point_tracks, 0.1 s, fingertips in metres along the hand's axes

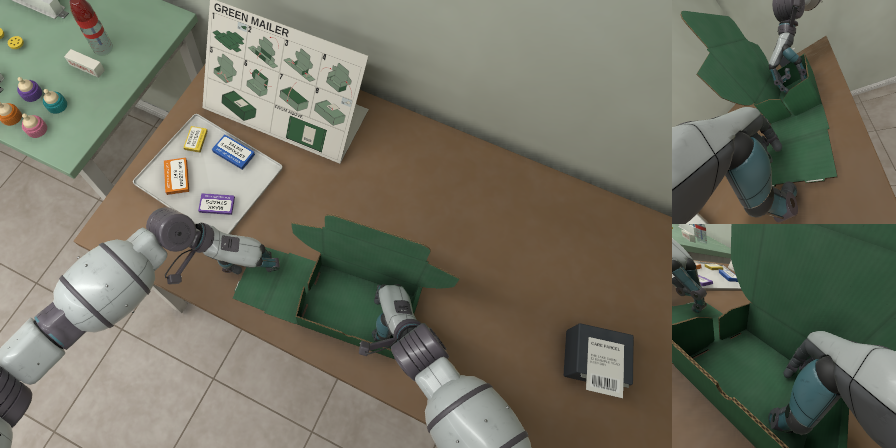R 98 213 1255, -21 37 90, 8 -92 40, 37, tips 21 18 153, 21 97 155, 9 54 93. L -198 109 1307, 14 39 91, -99 7 13, 37, tips 23 -18 142, 22 -98 144, 9 -54 93. Base. Camera 1260, 0 -40 -92
0: (393.3, 302.4, 1.147)
1: (376.7, 327.0, 1.244)
2: (377.8, 302.8, 1.267)
3 thumb: (0.021, 0.018, 0.153)
4 index: (0.021, 0.097, 0.155)
5 middle: (0.009, 0.054, 0.093)
10: (238.0, 251.1, 1.198)
11: (241.8, 268.7, 1.311)
12: (264.8, 267.3, 1.304)
13 thumb: (0.023, -0.018, 0.142)
14 index: (0.022, -0.098, 0.144)
15 middle: (0.009, -0.054, 0.093)
base: (0.000, 0.000, 0.000)

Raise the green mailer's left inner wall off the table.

0: (392.7, 304.2, 1.161)
1: (376.1, 328.1, 1.258)
2: (377.2, 305.5, 1.280)
3 thumb: (0.021, 0.023, 0.153)
4 index: (0.021, 0.099, 0.155)
10: (241.4, 251.2, 1.200)
11: (244.8, 268.9, 1.313)
12: (267.7, 267.6, 1.305)
15 middle: (0.009, -0.055, 0.092)
